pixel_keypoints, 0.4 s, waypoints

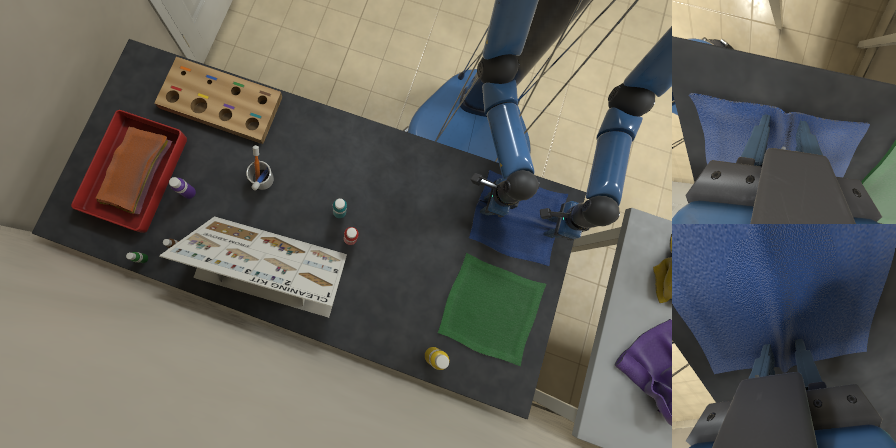R 460 -56 1199, 0 17 98, -33 93 -16, 32. L 649 8 1187, 0 18 98, -33 93 -17, 39. Base. Camera 1188, 0 -18 -98

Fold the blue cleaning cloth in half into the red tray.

R666458500652462500647482501 L737492500711515501716492499 B500500500
